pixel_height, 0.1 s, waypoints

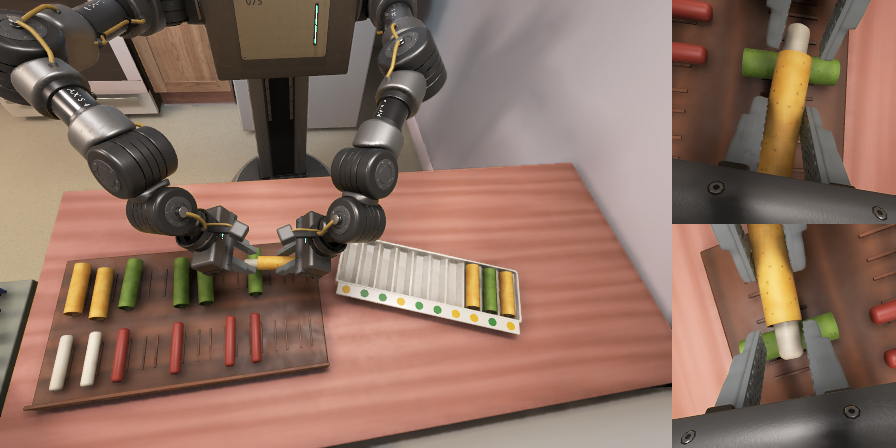R -107 631 264, 50 87 1, 4 0 -100, 31. L -40 634 264, -57 82 -2, -4 0 100, 27. Base. Camera 725, 9 87 49, 99 -10 0

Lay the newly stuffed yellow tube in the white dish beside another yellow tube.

R239260084500500500500 L283260092499499500497 B500500500
